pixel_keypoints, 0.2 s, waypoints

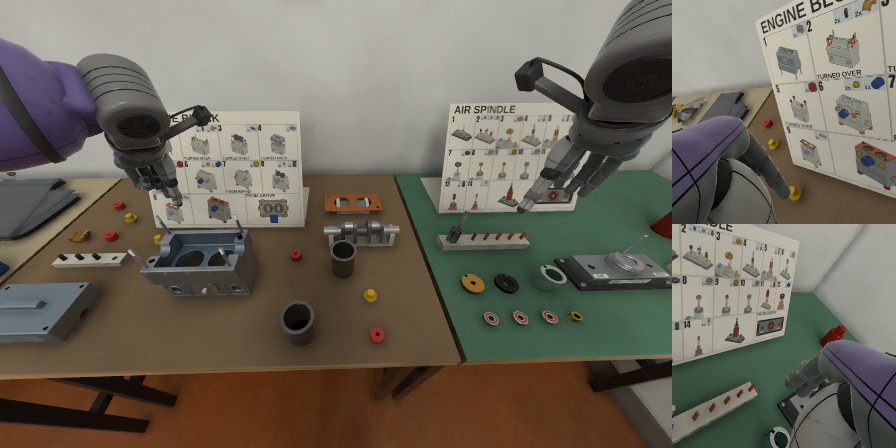R 335 -48 357, 0 71 71, 87 -35 35, 96, tips 15 -12 123, 21 106 124, 4 106 125, -12 107 122. L -330 -56 449, -4 73 69, 81 43 -40, 13, tips 15 -27 124, 15 -66 125, 6 -43 74, -10 -40 66. Base. Head 0 45. Camera 1262, 0 -71 -71

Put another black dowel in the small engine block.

R774336497687473499726438498t500500500i500500500m500500500r500500500 L278389570316473560314463562t500500500i499501500m500500500r500500500 E500500
